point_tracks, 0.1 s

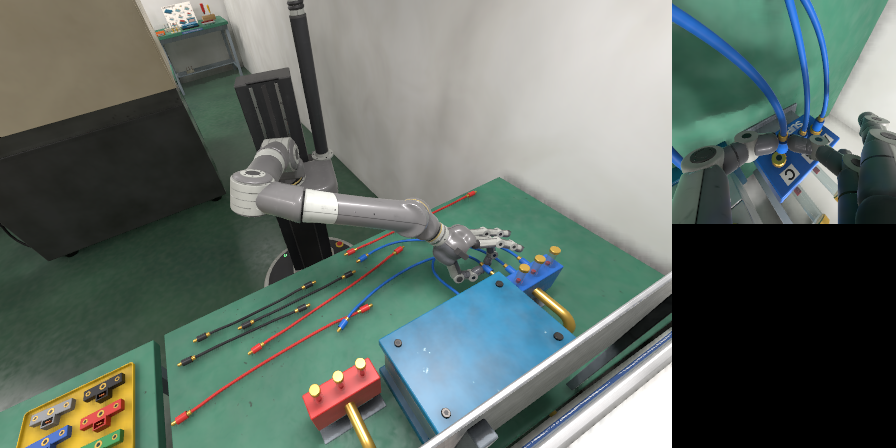R 412 117 839, 82 48 32, 56 -78 -26, 10, tips 0 -19 158, 30 104 173, 0 14 161, -30 90 178. Base. Camera 811, -12 -71 -70
0: (454.2, 245.5, 0.801)
1: (480.6, 269.5, 0.843)
2: (488.1, 261.4, 0.835)
3: (0.000, -0.019, 0.158)
4: (0.030, 0.104, 0.173)
5: (0.000, 0.014, 0.161)
6: (-0.030, 0.090, 0.178)
base: (0.000, 0.000, 0.000)

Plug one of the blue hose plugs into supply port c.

0: (454.2, 245.5, 0.801)
1: (481.9, 268.2, 0.842)
2: (486.9, 262.7, 0.837)
3: (0.000, -0.010, 0.153)
4: (0.030, 0.101, 0.174)
5: (0.000, -0.002, 0.153)
6: (-0.030, 0.093, 0.177)
